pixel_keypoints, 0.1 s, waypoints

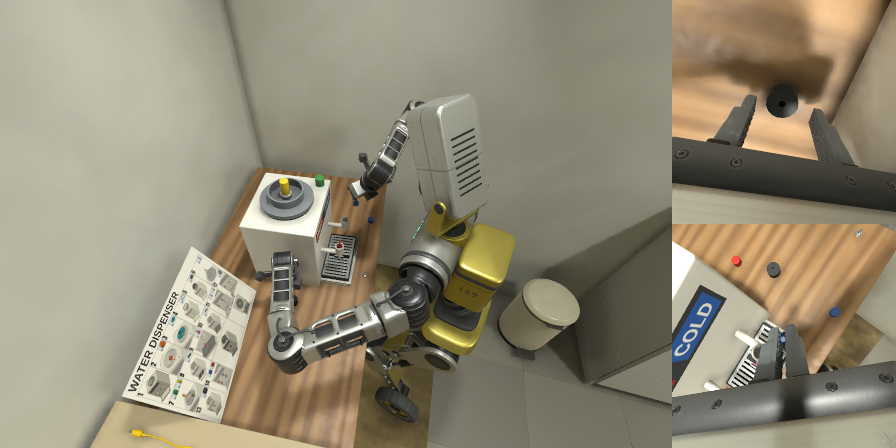R 72 -102 1142, -27 23 94, 84 -42 34, 6. L -157 249 1131, 1 65 76, 19 -75 64, 60. Base. Camera 1066, -1 -65 -76

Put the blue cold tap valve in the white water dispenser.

R524456495509473497513470494 L450578500 B500500500
